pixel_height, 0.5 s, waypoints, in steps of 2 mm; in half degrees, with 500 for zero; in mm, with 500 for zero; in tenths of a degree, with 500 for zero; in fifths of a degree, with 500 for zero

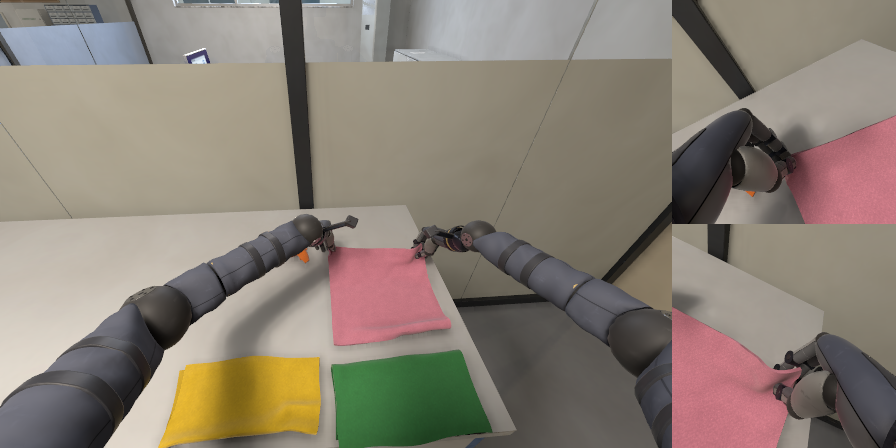R 245 572 582, -28 96 7, -7 -9 99, 0, tips 16 45 122, 27 54 126, 4 54 124, -12 49 122, -28 51 109. L -11 555 594, 25 96 12, 8 10 -99, 0, tips 19 -46 122, 16 -57 125, 4 -53 123, -12 -50 122, -28 -53 109. Base. Head 0 38. Camera 1437, 0 62 79, 100 0 0

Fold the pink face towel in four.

R416254430501501500500t503523487i493483492m500494497r500501500l500500500 L331247438500500500500t501476487i503519492m500504498r500499500 E500501
